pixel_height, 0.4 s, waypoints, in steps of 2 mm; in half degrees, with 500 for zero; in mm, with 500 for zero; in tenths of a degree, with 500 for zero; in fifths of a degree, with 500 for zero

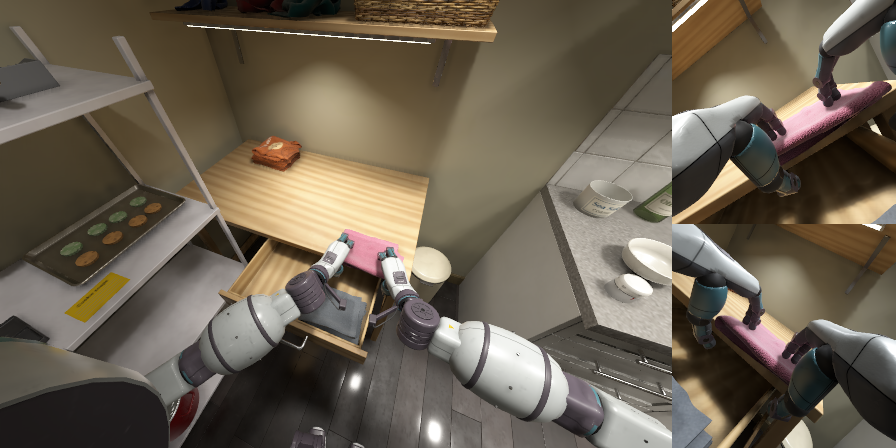R 162 677 386, -2 87 50, -1 -50 87, 82, tips 21 7 153, 30 110 155, 6 110 154. L 27 679 447, 21 85 49, -36 53 -77, 78, tips 22 -10 153, 30 -108 155, 6 -109 154. Base. Head 12 48. Camera 1506, 0 74 67, 100 0 0

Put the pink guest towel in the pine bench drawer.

R382274414509497500489t500505500i500492500m500492500 L343258413508497496490t500493500i500506500m500502500
